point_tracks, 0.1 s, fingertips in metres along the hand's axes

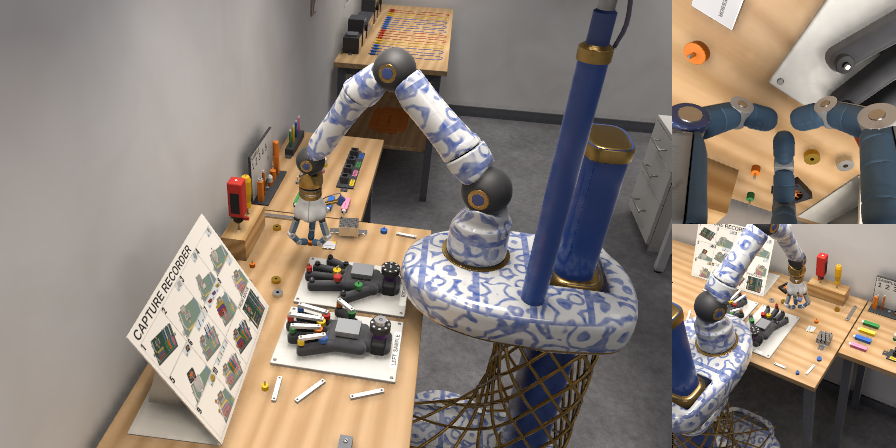R -70 52 1677, -2 84 54, -8 53 -84, 13, tips 0 -15 132, 13 7 132, -13 7 132. Base. Camera 1013, 3 -84 -54
0: (309.4, 204.3, 1.613)
1: (310.0, 238.6, 1.691)
2: (308.6, 245.3, 1.663)
3 thumb: (0.000, -0.015, 0.132)
4 index: (0.013, 0.007, 0.132)
5 middle: (-0.013, 0.007, 0.132)
base: (0.000, 0.000, 0.000)

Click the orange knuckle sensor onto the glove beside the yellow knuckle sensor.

0: (309.8, 198.4, 1.661)
1: (310.4, 231.9, 1.740)
2: (308.9, 238.5, 1.711)
3 thumb: (0.000, -0.014, 0.132)
4 index: (0.013, 0.007, 0.133)
